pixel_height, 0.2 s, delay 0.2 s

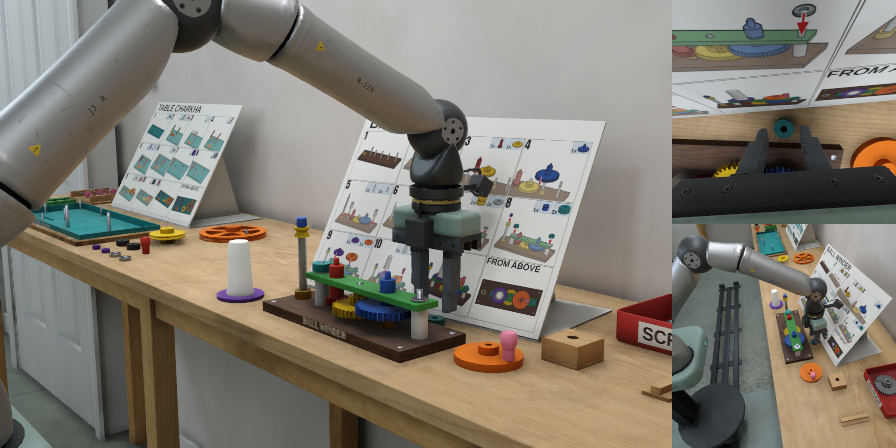R 127 292 1071, 0 100 0, 71 0 -71, 36. Base. Camera 328, 0 17 98, 100 1 0

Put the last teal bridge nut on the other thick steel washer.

R434311018500500500500
